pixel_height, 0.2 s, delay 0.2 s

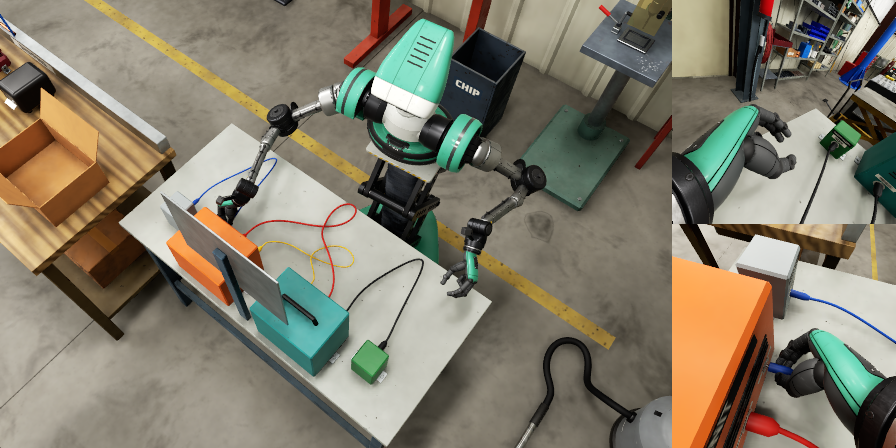R -427 1873 1047, -9 86 -50, -69 31 65, 9, tips 14 37 124, 22 60 125, 5 60 125, -10 43 56, -22 42 51. L 348 1741 736, -73 57 -37, -45 1 89, 28, tips 15 -26 124, 24 -69 125, 6 -68 125, -10 -40 66, -22 -39 59. Base. Camera 1936, -1 87 49, 100 1 0

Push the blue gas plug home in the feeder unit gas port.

R225226062500500500491t507538479i498479491m500479489r500500500l500500500 L447286195500500500501t500500500i499500500m500500500r500500500l500500500 B500500500
